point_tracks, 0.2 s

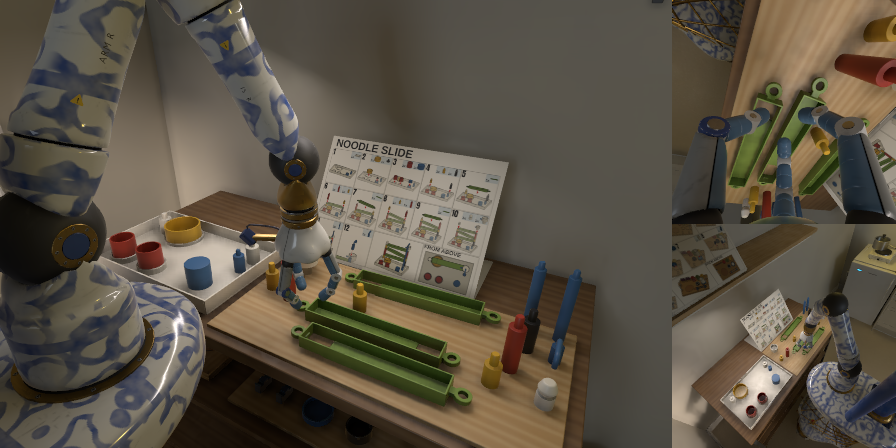R -51 121 772, 4 85 52, 59 -44 68, 39, tips 0 -27 147, 24 14 147, -24 14 147. Base. Camera 554, 0 -90 -44
0: (300.5, 234.4, 0.710)
1: (295.2, 300.9, 0.753)
2: (316.3, 282.5, 0.792)
3: (0.000, -0.027, 0.147)
4: (0.024, 0.014, 0.147)
5: (-0.024, 0.014, 0.147)
base: (0.000, 0.000, 0.000)

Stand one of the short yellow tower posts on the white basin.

0: (327.7, 243.3, 0.684)
1: (321.5, 311.6, 0.727)
2: (342.1, 291.8, 0.766)
